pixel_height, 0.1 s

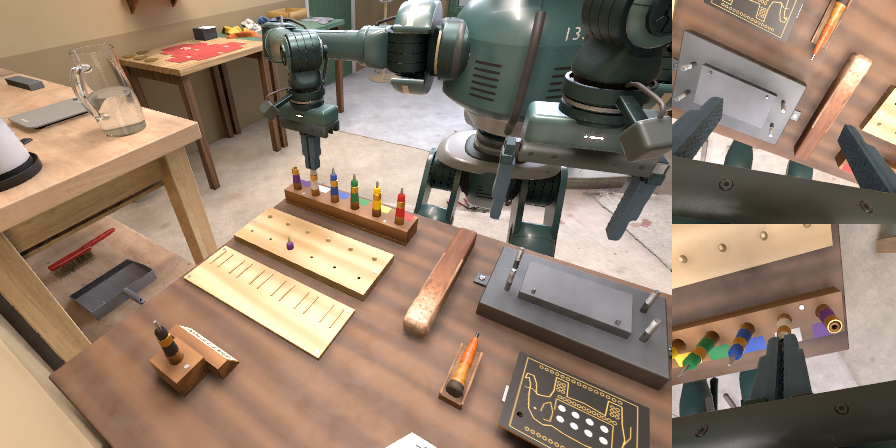R -64 348 658, 0 100 0, -82 0 57, 3. L 237 254 327, 0 100 0, -93 0 37, 110. Base. Camera 455, -3 61 79, 100 5 0

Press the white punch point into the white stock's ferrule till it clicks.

R312166095500500500497 L552216200500500500500
